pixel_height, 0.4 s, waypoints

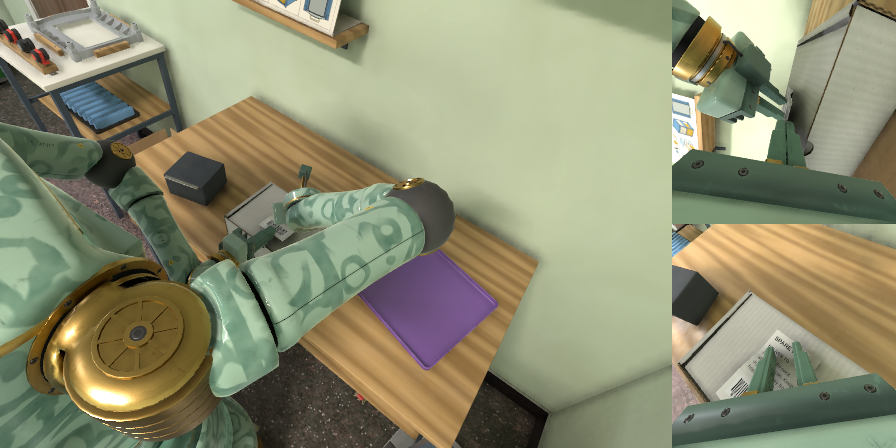R -32 679 591, -13 76 63, 97 -1 22, 24. L -83 676 519, 59 13 80, -8 99 -10, 0. Base. Camera 779, 8 77 64, 99 -11 0

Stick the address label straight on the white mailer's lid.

R293212096500500500500 L268232104500500500515 B500500500
